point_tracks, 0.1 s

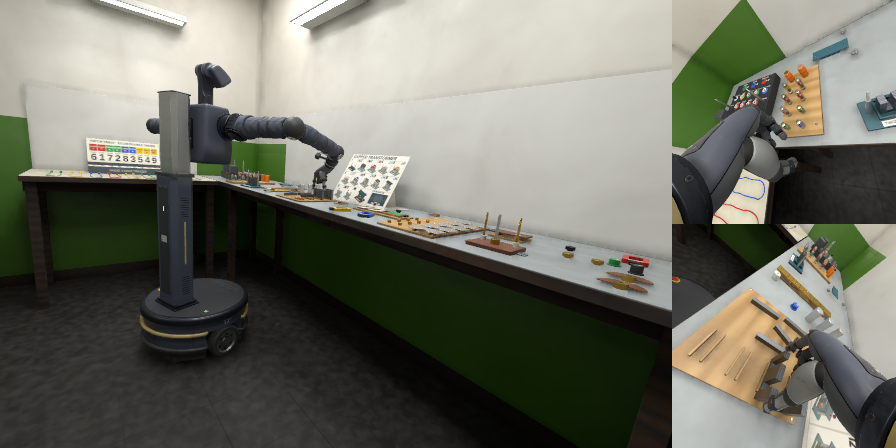R -90 -190 1647, -9 97 21, -62 -23 75, 61, tips 15 -4 125, 15 100 125, 7 44 68, -10 40 61, -22 40 55. L -779 -485 2118, -8 98 19, -42 14 -90, 19, tips 15 -23 124, 15 -71 125, 7 -44 75, -10 -40 66, -22 -39 60. Base. Camera 1025, 8 -98 -19
0: (319.9, 164.6, 1.622)
1: (322.5, 188.5, 1.617)
2: (313.7, 186.3, 1.678)
3: (0.015, -0.004, 0.125)
4: (0.015, 0.100, 0.125)
5: (0.007, 0.044, 0.068)
6: (-0.010, 0.040, 0.061)
7: (-0.022, 0.040, 0.055)
10: (221.8, 134.3, 2.096)
11: (219.5, 152.2, 2.101)
12: (223.8, 152.6, 2.136)
13: (0.015, -0.023, 0.124)
14: (0.015, -0.071, 0.125)
15: (0.007, -0.044, 0.075)
16: (-0.010, -0.040, 0.066)
17: (-0.022, -0.039, 0.060)
base: (0.000, 0.000, 0.000)

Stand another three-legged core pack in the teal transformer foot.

0: (319.9, 164.6, 1.622)
1: (322.8, 188.5, 1.615)
2: (313.4, 186.3, 1.680)
3: (0.015, -0.009, 0.124)
4: (0.015, 0.102, 0.125)
5: (0.007, 0.044, 0.072)
6: (-0.010, 0.040, 0.063)
7: (-0.022, 0.040, 0.057)
10: (221.8, 134.3, 2.096)
11: (219.5, 152.2, 2.101)
12: (223.7, 152.5, 2.136)
17: (-0.021, -0.039, 0.060)
